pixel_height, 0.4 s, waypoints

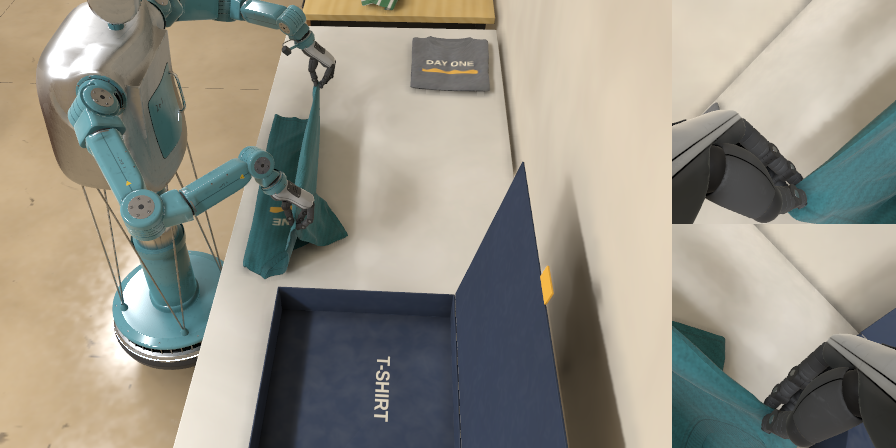R -140 1280 1286, -13 99 1, 99 13 -9, 1, tips 15 35 125, 22 50 126, 4 52 126. L -90 1281 1901, -13 99 1, -99 -13 8, 0, tips 16 -35 125, 22 -50 126, 5 -48 126. Base. Camera 1434, -2 71 71, 100 3 0

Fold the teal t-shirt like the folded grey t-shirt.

R283211187500500506499t504532486i496480490m501489494 L309072186500500505500t503469487i497520490m501510495
